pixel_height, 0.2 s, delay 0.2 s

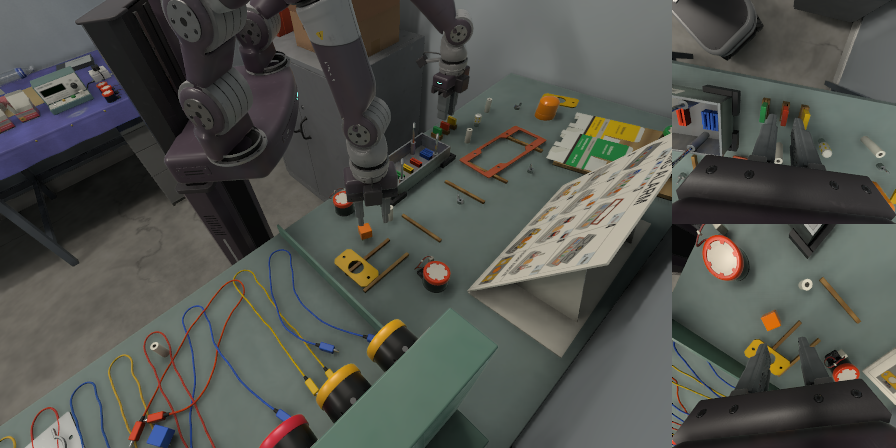R 9 518 460, 0 100 0, 100 0 5, 40. L 249 550 864, -1 100 0, 76 1 65, 22. Base. Camera 618, -10 75 65, 99 13 0

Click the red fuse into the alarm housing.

R372215100 L444121036500500500500
